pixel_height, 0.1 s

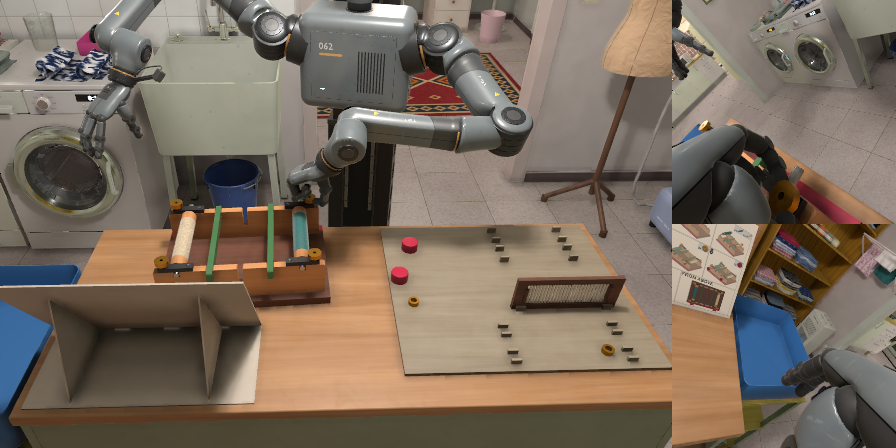R -514 615 1146, -1 100 0, -60 0 -80, 96, tips 17 -13 122, 29 106 123, 6 107 125, -18 107 121. L -58 727 1063, 0 100 1, 93 0 -36, 10, tips 17 -27 107, 26 -64 109, 6 -44 64, -14 -42 56. Base. Camera 839, 1 60 80, 100 -1 0

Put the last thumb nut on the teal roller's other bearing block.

R116142224 L307200115498537500490t502493497i499509496m500500500r500500500 B500500500
